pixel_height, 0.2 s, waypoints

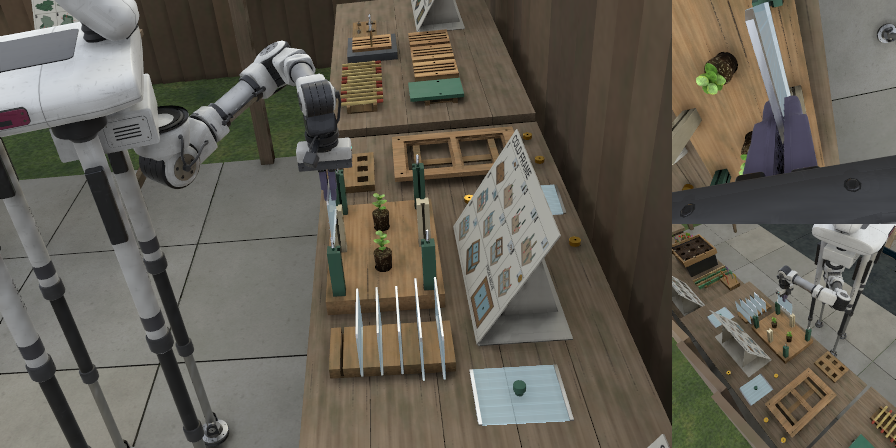R -106 809 1299, 0 100 0, -100 0 3, 3. Base. Camera 1058, -6 56 82, 99 11 0

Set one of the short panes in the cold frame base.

R330199234500500500497 B500500500
